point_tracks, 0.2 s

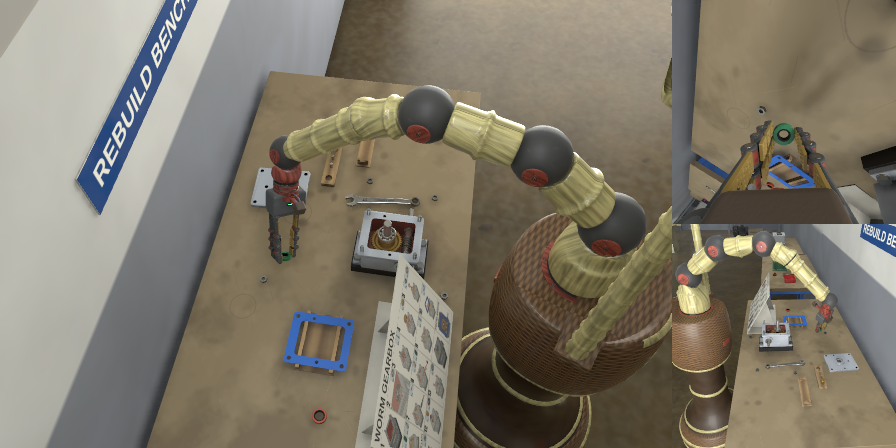R -134 71 1601, -6 87 48, 85 -21 48, 33. Base. Camera 1465, -4 -53 -85
0: (284.5, 209.5, 1.543)
1: (274.6, 252.5, 1.589)
2: (292.7, 247.9, 1.614)
base: (0.000, 0.000, 0.000)

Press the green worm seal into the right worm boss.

0: (302.1, 190.7, 1.584)
1: (295.8, 234.1, 1.621)
2: (302.8, 233.3, 1.631)
